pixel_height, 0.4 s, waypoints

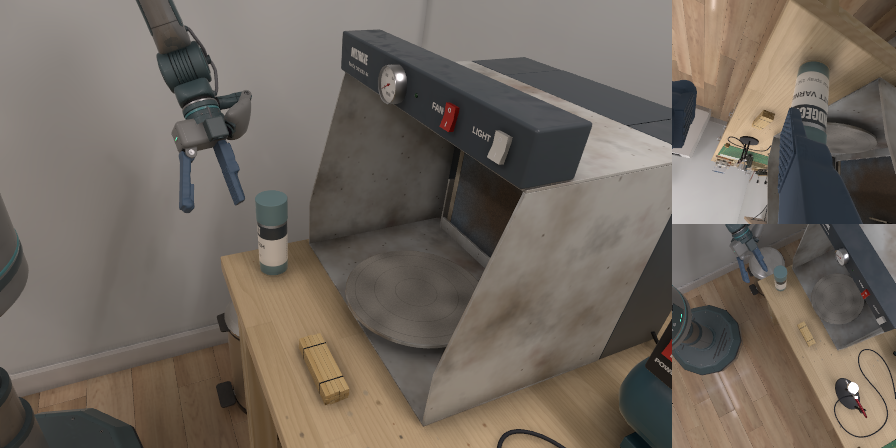R -161 422 726, 39 75 -53, 80 0 60, 74. Camera 554, 2 54 84, 100 -4 0

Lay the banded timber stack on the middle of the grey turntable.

R233233124501512501482
